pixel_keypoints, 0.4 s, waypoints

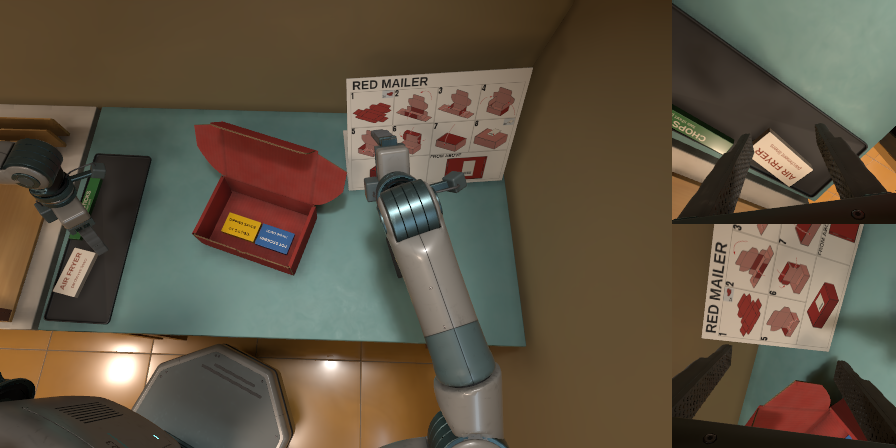R 86 -112 751, -4 -37 93, 11 92 37, 115. L -564 30 897, -13 52 84, 67 67 -31, 70. Base. Camera 1759, 0 -35 -94

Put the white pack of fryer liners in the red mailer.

R554438500540361500545462500 L197506521240563517205549495 B500500500
